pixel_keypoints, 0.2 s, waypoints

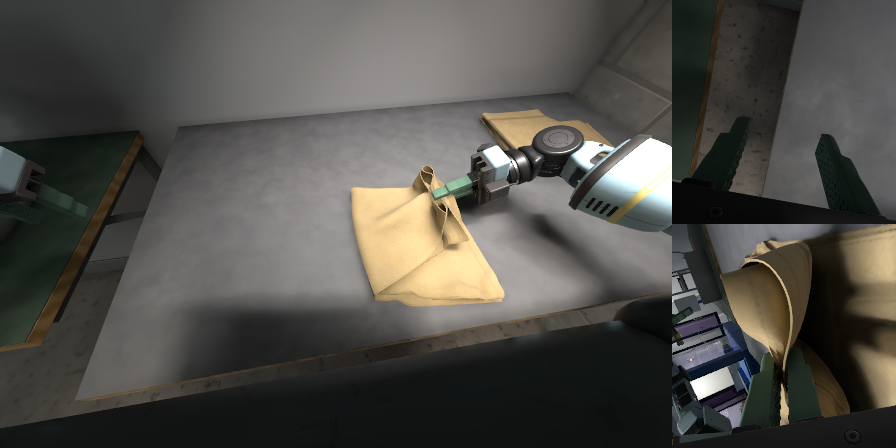R 216 -58 502, -89 36 27, 43 48 77, 8. L -429 -17 364, -5 36 93, 99 -12 9, 55. Base. Head -9 54. Camera 1244, 0 -58 -81

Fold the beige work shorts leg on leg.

R664421502602454514603464504 L119414500 B500500500 E500500
